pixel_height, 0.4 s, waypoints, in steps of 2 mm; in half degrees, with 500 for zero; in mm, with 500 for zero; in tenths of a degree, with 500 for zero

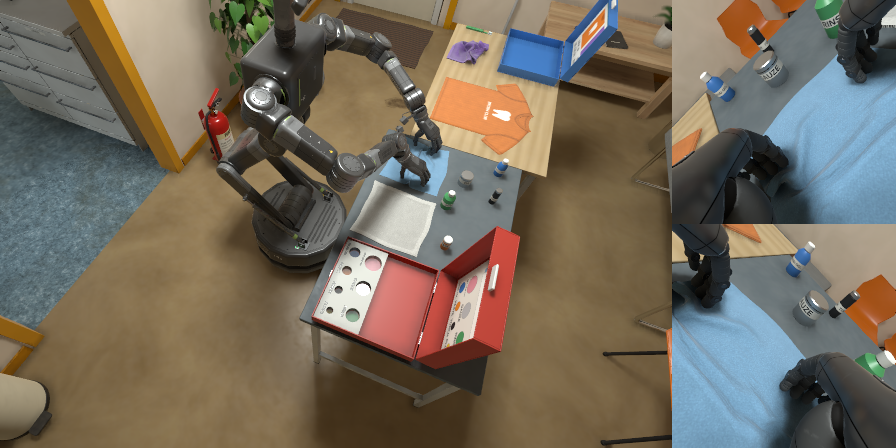R 352 1174 950, 1 100 0, 99 -1 -15, 66, tips 15 6 124, 21 87 125, 4 87 125, -12 88 122, -28 90 109. L 420 1174 1113, 1 100 -1, -80 1 60, 66, tips 15 -6 124, 21 -87 126, 4 -87 125, -12 -88 122, -28 -90 109. Base. Camera 1949, 3 85 52, 100 -3 0

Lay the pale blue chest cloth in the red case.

R412176387500500500499t500500500i500500500m500500500r500500500 L423147387500500500498t500497501i500501500m500501500r500503500l500503500 B500500500
